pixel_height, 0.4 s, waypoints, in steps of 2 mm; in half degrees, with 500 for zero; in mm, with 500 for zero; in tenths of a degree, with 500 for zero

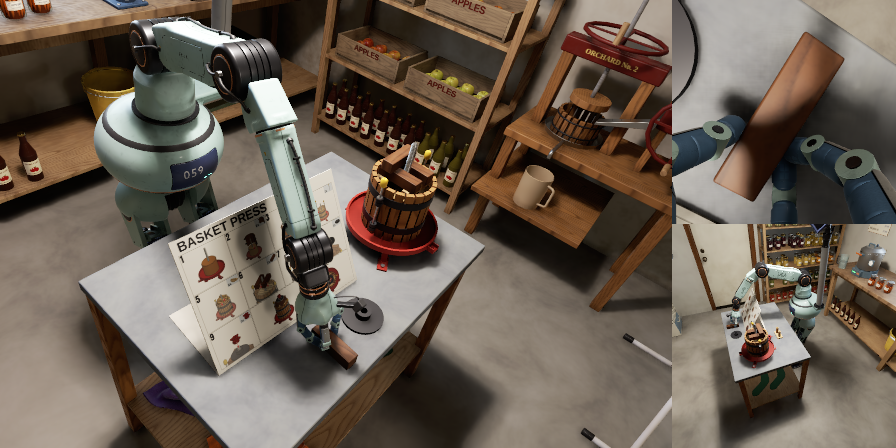R 99 868 585, 23 96 -14, -64 4 -77, 20, tips 0 -39 146, 5 5 146, -7 4 145. Base. Camera 1634, 10 66 74, 99 -15 0

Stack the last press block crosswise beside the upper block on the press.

R326325411500500500485t500517496i485489488m516490489 B500501500
